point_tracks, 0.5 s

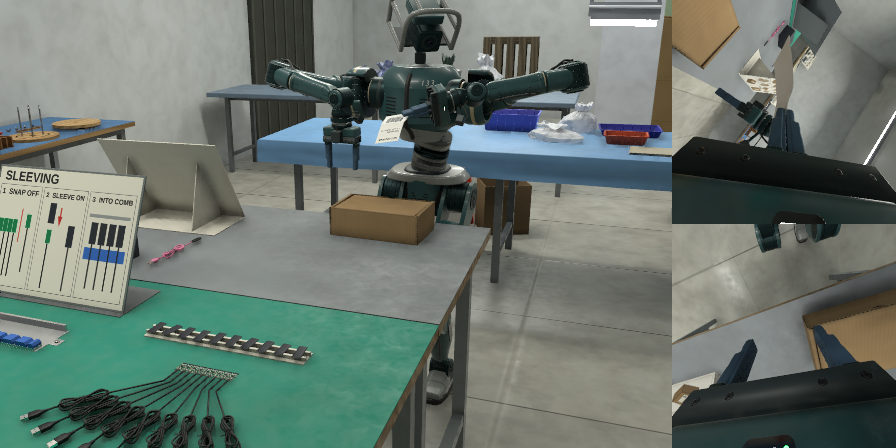R 21 -186 2113, 2 95 31, 88 13 -45, 80. L 206 -317 1949, -96 29 -3, -21 -75 -63, 0. Base. Camera 1436, -2 -95 -31
0: (340.9, 125.9, 2.075)
1: (327.6, 162.4, 2.135)
2: (355.9, 165.2, 2.090)
10: (445.1, 102.0, 1.953)
11: (405.3, 110.8, 1.943)
12: (406.2, 116.7, 1.956)
base: (0.000, 0.000, 0.000)

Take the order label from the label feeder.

0: (340.5, 125.9, 2.076)
1: (327.4, 162.5, 2.136)
2: (355.6, 165.2, 2.090)
10: (444.7, 102.0, 1.953)
11: (404.9, 110.9, 1.943)
12: (405.8, 116.8, 1.955)
base: (-0.023, 0.021, 0.068)
